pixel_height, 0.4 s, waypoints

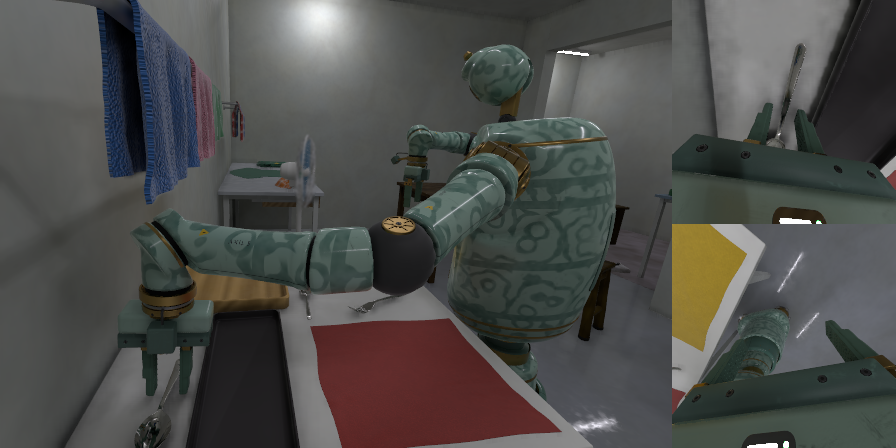R 277 228 1204, 0 100 0, 48 0 88, 110. L -219 364 429, -6 100 -3, 98 6 21, 32. Base. Camera 386, 1 26 97, 100 -6 0

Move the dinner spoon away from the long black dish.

R411200158 L168388013
